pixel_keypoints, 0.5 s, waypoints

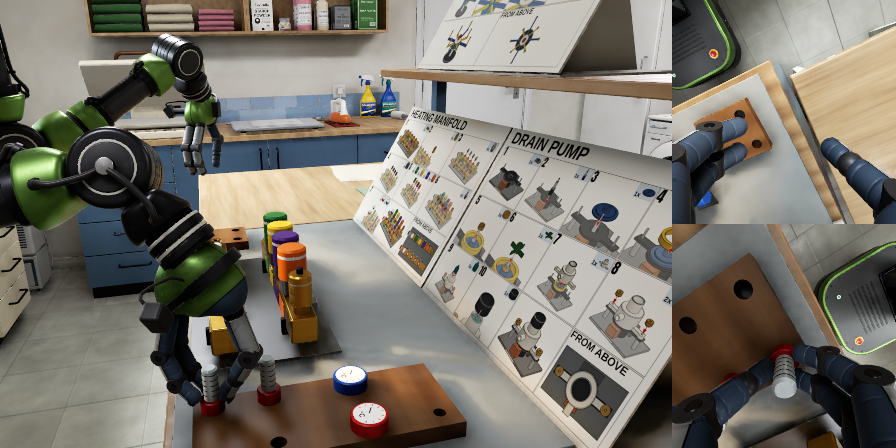R -128 166 551, 2 95 30, -98 -4 19, 12, tips 0 -16 146, 12 16 147, -12 11 148. L -281 -131 1164, 2 95 30, 28 -29 91, 60, tips 0 39 145, 12 -38 147, -12 -38 147. Base. Camera 377, -2 -95 -30

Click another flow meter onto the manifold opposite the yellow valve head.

R357416479377591483358589477t500510497i500493498m500493496 L366326500381404502361415497t500500500i500500500m500500500 B500500500
